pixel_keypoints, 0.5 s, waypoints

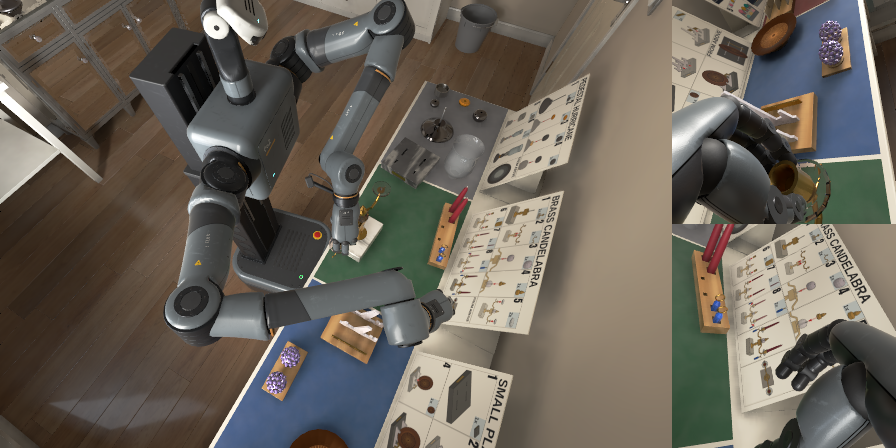R 206 208 762, 0 46 89, 89 -40 21, 60, tips 16 8 124, 27 85 124, 6 85 125, -13 40 66. L 11 44 883, 0 39 92, -5 -92 39, 21, tips 17 -29 123, 25 -68 125, 6 -64 124, -13 -40 60. Base. Camera 996, 0 -45 -89

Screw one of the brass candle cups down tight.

R599610500t500500500i500500500m500500500r500500500 L502498497506518493499529503t501490498i500505499m500505498r500499497
